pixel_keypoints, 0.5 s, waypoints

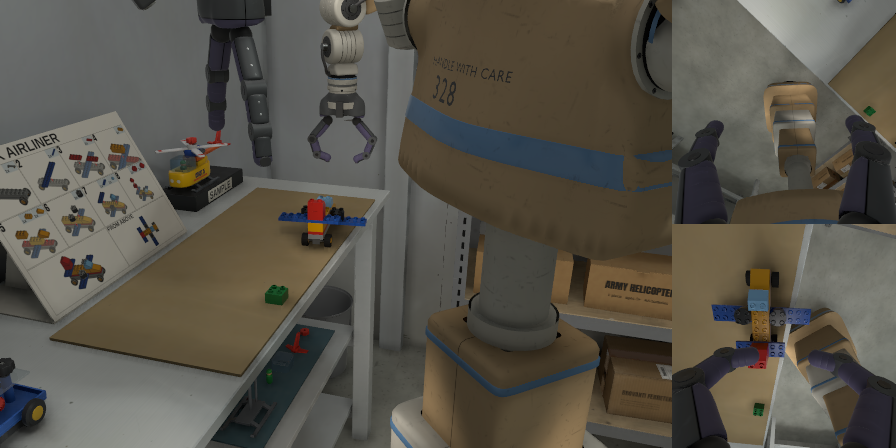R 13 -128 1295, 0 93 37, 99 6 -15, 47, tips 0 -32 130, 0 31 131. L -93 -86 579, 0 93 36, -42 -33 85, 126, tips 0 75 146, 0 -74 147. Base. Camera 1326, 0 -93 -36

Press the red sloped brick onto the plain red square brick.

done
